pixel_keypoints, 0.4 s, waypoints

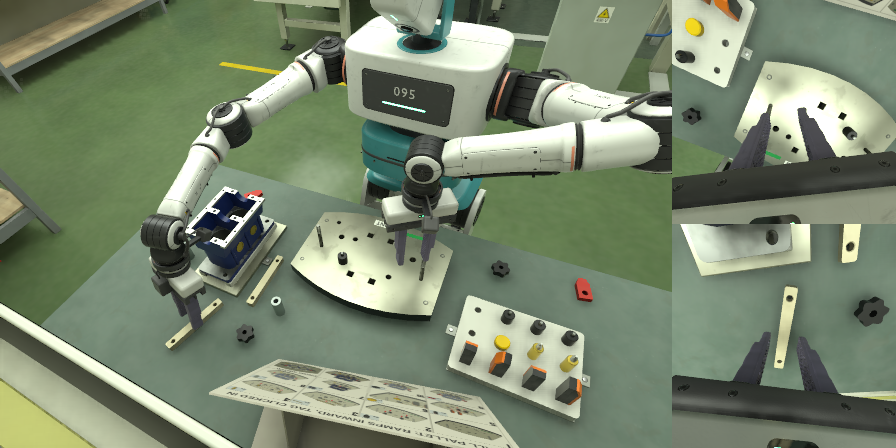R -337 214 853, -5 77 64, 75 45 -48, 42. L 162 68 781, 7 66 75, -99 16 -5, 43. Base. Camera 796, -8 -66 -75

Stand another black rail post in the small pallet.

R343585500 L668525425638593425665570444 B500500500
